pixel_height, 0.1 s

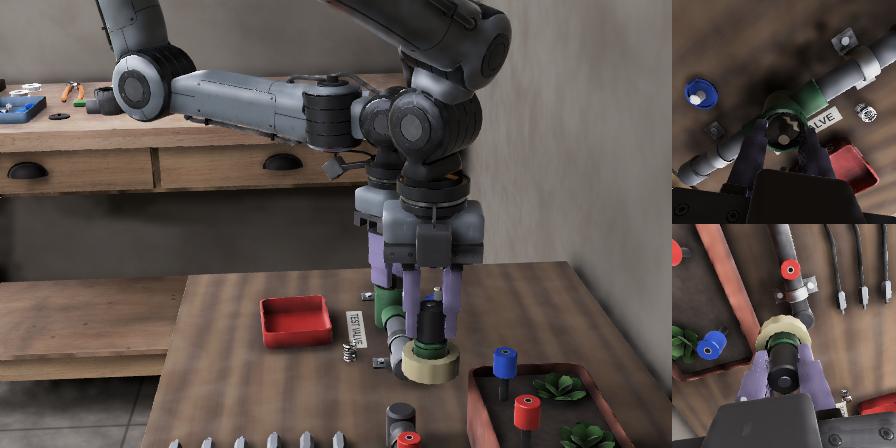R 87 407 823, 0 100 0, -100 0 7, 27. L 64 472 1107, 0 100 0, -69 0 -73, 32. Base. Camera 555, -1 34 94, 100 2 0

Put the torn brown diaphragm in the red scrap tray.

R430320149500500500490 L391271083500500500475 B500500500
